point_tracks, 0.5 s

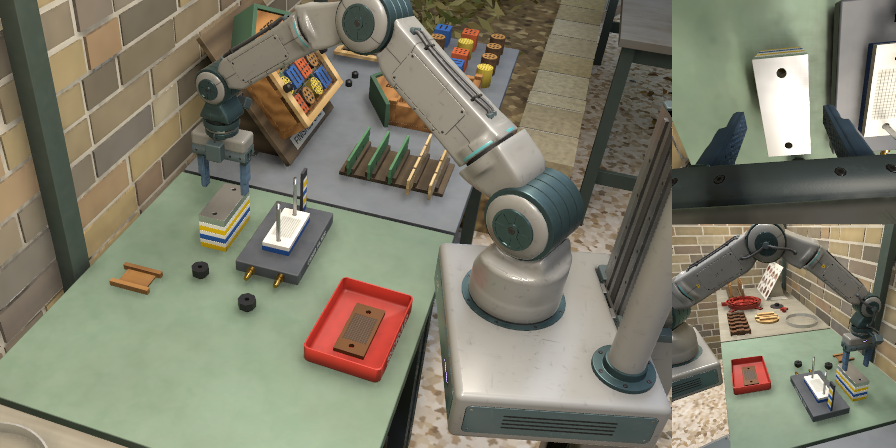R -223 -81 1481, -4 80 59, 95 22 -22, 75. Base. Camera 944, 5 -80 -60
0: (221.2, 130.5, 1.410)
1: (202.7, 178.1, 1.491)
2: (245.8, 187.7, 1.470)
base: (0.000, 0.000, 0.000)

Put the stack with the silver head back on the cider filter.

0: (223.2, 153.4, 1.440)
1: (204.7, 198.8, 1.521)
2: (247.1, 208.5, 1.501)
